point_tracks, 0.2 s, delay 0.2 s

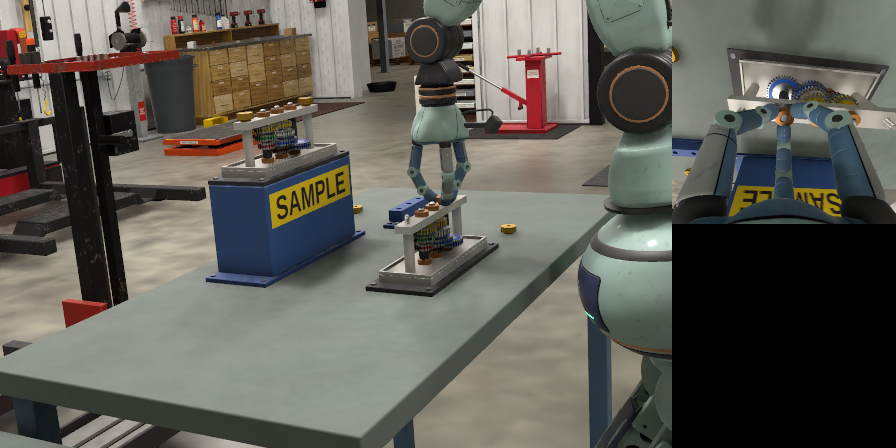R 175 -47 1540, 8 97 23, -81 20 -56, 16, tips 0 -15 146, 15 8 146, -14 8 146. Base. Camera 438, -8 -97 -23
0: (438.0, 121.3, 1.512)
1: (450.1, 192.4, 1.550)
2: (433.5, 196.4, 1.530)
3: (0.000, -0.015, 0.146)
4: (0.015, 0.008, 0.146)
5: (-0.014, 0.008, 0.146)
base: (0.000, 0.000, 0.000)

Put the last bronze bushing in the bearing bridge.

0: (436.6, 104.9, 1.511)
1: (452.3, 175.6, 1.554)
2: (428.3, 181.0, 1.524)
3: (0.000, -0.027, 0.146)
4: (0.024, 0.014, 0.146)
5: (-0.024, 0.014, 0.146)
